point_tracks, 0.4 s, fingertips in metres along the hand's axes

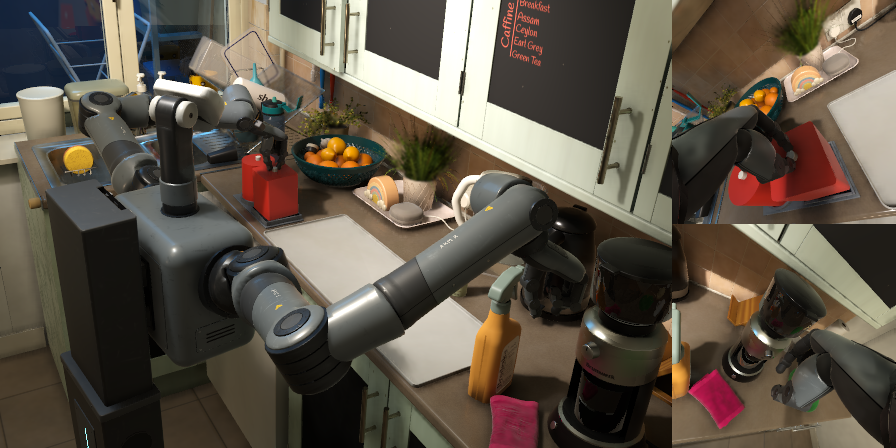R 330 133 1118, -4 89 45, 100 1 5, 8, tips 17 29 123, 25 63 125, 6 44 75, -13 41 66. L -172 -164 1983, -4 89 45, -73 28 -62, 1, tips 17 -34 124, 24 -58 125, 6 -45 63, -14 -43 57. Base. Camera 1826, 4 -89 -45
0: (560.8, 240.5, 1.064)
1: (538.2, 308.2, 1.118)
2: (555.8, 308.4, 1.119)
3 thumb: (0.017, 0.029, 0.123)
4 index: (0.025, 0.063, 0.125)
5 middle: (0.006, 0.044, 0.075)
6 ring: (-0.013, 0.041, 0.066)
10: (272.8, 121.9, 1.929)
11: (269.8, 164.4, 1.977)
12: (275.8, 162.6, 1.990)
13 thumb: (0.017, -0.034, 0.124)
14 index: (0.024, -0.058, 0.125)
15 middle: (0.006, -0.045, 0.063)
16 ring: (-0.014, -0.043, 0.057)
base: (0.000, 0.000, 0.000)

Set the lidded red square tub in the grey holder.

0: (560.8, 240.6, 1.064)
1: (538.3, 308.4, 1.117)
2: (555.8, 308.5, 1.119)
5 middle: (0.006, 0.044, 0.074)
10: (272.7, 124.1, 1.932)
11: (269.8, 166.5, 1.979)
12: (275.5, 164.8, 1.992)
13 thumb: (0.020, -0.048, 0.119)
14 index: (0.023, -0.045, 0.120)
16 ring: (-0.013, -0.043, 0.057)
